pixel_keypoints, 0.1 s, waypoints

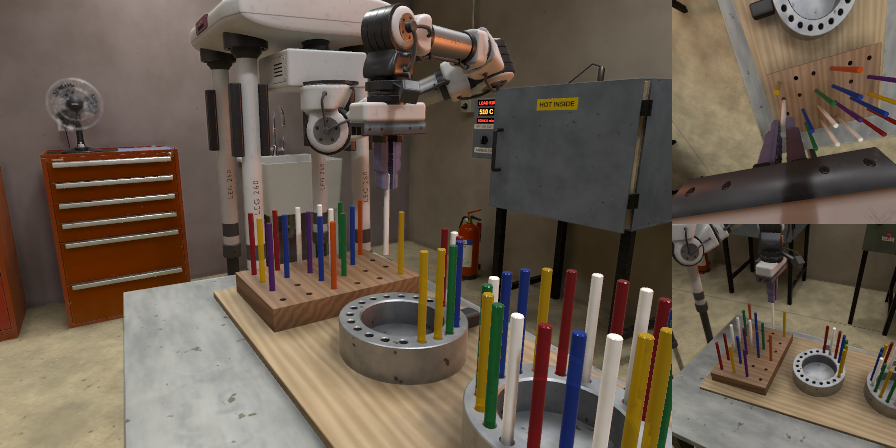R 80 -67 712, 1 97 23, -89 12 -44, 7. Base. Camera 289, -2 -97 -23

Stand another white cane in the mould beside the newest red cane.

R551263478556384478545384482 B501500500
